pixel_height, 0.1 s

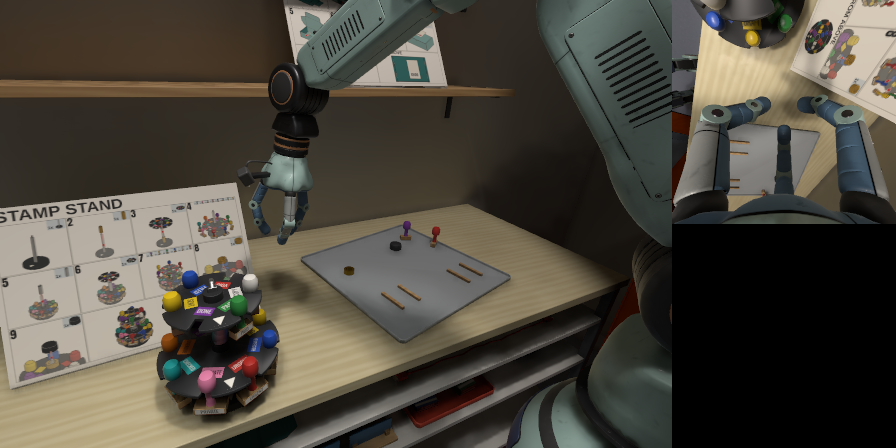R -99 276 574, -16 99 -2, -33 -3 94, 36, tips 0 -26 146, 22 13 146, -23 13 146. Base. Camera 493, 1 41 91, 100 -3 0

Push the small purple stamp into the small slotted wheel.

R302230199500509498501t500500500i500500500m500500500 B500500500
